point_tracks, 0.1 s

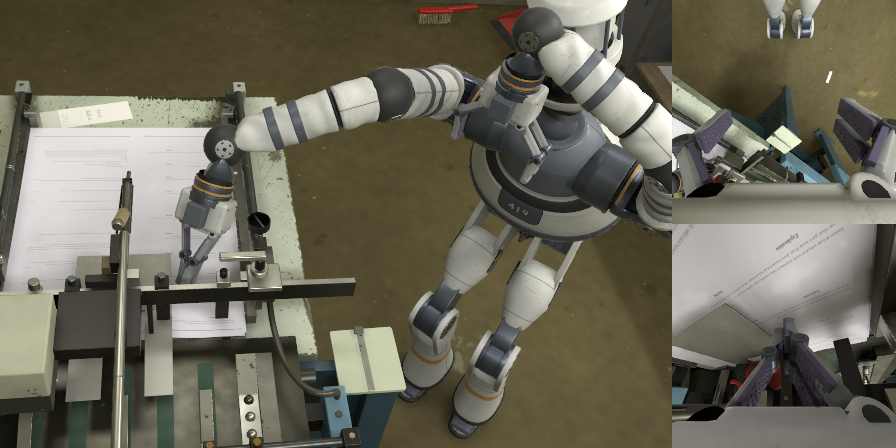R -249 87 1292, -32 91 25, 91 37 -18, 0. L 248 -108 1246, -13 68 72, 80 50 -32, 120. Camera 1863, 13 -68 -72
0: (205.0, 208.7, 1.262)
1: (179.6, 273.0, 1.294)
2: (190.2, 277.5, 1.290)
10: (512.6, 95.3, 1.159)
11: (529.0, 176.4, 1.223)
12: (453.0, 134.9, 1.268)

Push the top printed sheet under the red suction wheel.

0: (203.4, 210.4, 1.265)
1: (177.8, 274.5, 1.296)
2: (188.6, 279.1, 1.293)
10: (512.0, 95.5, 1.159)
11: (528.5, 176.5, 1.223)
12: (452.5, 135.0, 1.268)
